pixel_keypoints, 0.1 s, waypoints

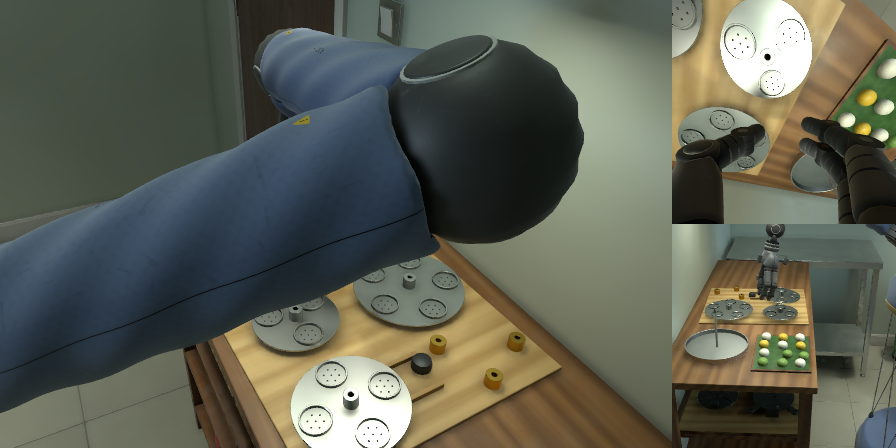R -31 29 975, 4 66 75, -76 -46 45, 46, tips 0 -37 176, 15 32 178, -15 32 178. Base. Camera 710, 3 -82 -57

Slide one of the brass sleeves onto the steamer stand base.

R501480481517558488494536482t500506499i500495499m500495499 B501500500
